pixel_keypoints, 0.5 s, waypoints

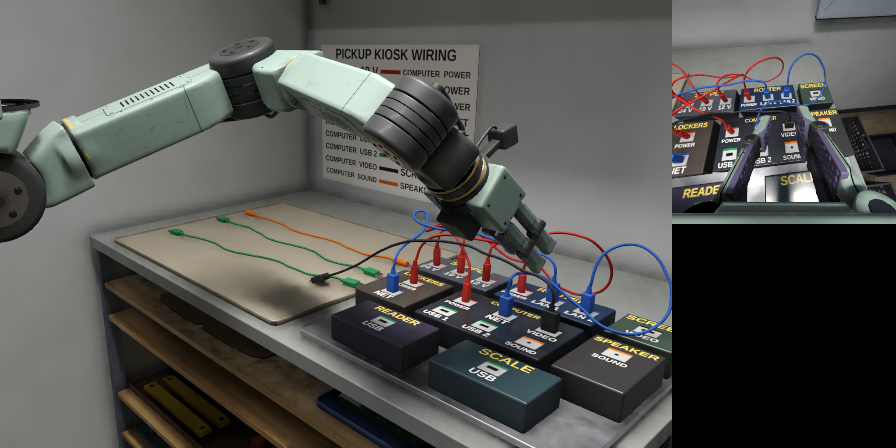R 223 26 740, 62 49 61, 59 22 -78, 31. Base. Camera 1207, -1 -96 -28

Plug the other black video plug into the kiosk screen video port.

R606297555639414524663425517 B500500500
